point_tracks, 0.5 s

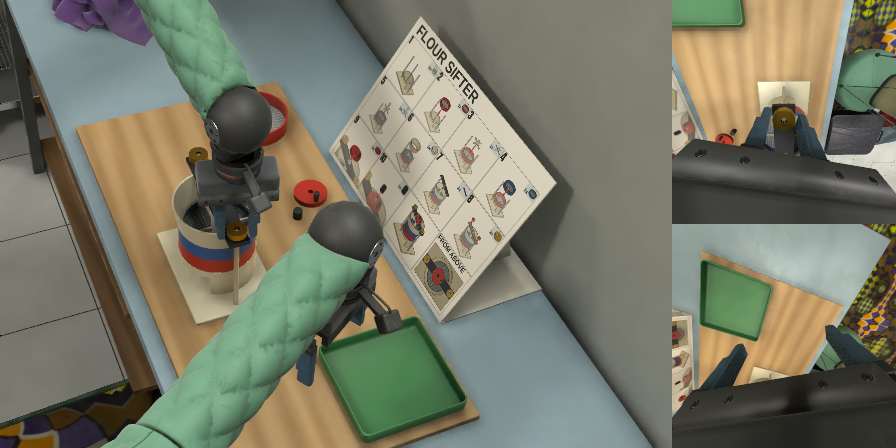R -6 157 1427, -8 67 73, -55 59 -60, 110. L -143 6 1582, -7 68 73, -98 8 -18, 35. Base. Camera 1369, 7 -68 -73
0: (338.5, 285.5, 1.339)
1: (357.4, 312.2, 1.466)
2: (302.5, 377.4, 1.388)
10: (236.6, 167.4, 1.495)
11: (216.7, 228.6, 1.577)
12: (254.8, 225.5, 1.587)
base: (0.000, 0.000, 0.000)

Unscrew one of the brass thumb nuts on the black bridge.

0: (338.2, 286.0, 1.338)
1: (357.2, 312.7, 1.465)
2: (302.3, 378.0, 1.387)
10: (236.3, 167.9, 1.493)
11: (215.4, 224.9, 1.581)
12: (255.2, 230.3, 1.580)
